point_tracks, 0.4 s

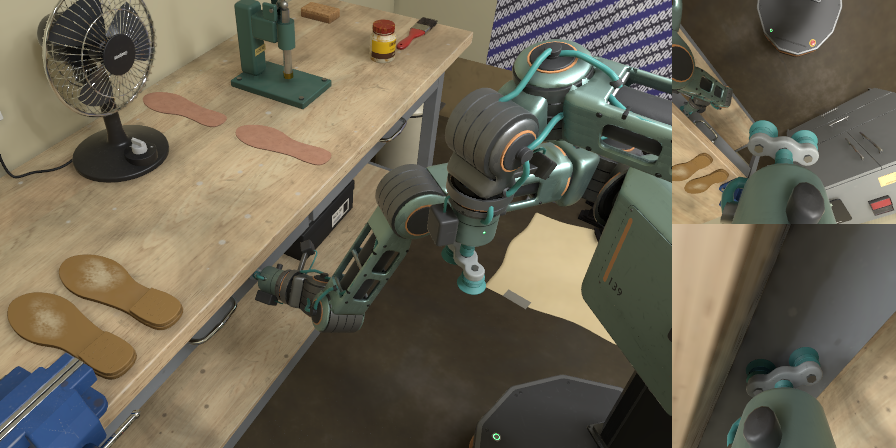R -194 93 1224, -87 -24 44, 40 18 90, 40. L 150 53 704, 0 74 67, 25 65 -72, 40. Camera 1599, 0 -74 -67
0: (288.8, 285.5, 1.172)
1: (231.9, 266.9, 1.197)
2: (247.9, 270.1, 1.251)
10: (478.6, 188.7, 0.624)
11: (472.5, 286.6, 0.683)
12: (452.2, 250.6, 0.726)

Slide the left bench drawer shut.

0: (314.6, 297.2, 1.149)
1: (256.1, 278.1, 1.175)
2: (271.4, 281.0, 1.229)
10: (478.6, 188.4, 0.624)
11: (472.6, 286.3, 0.683)
12: (452.2, 250.3, 0.726)
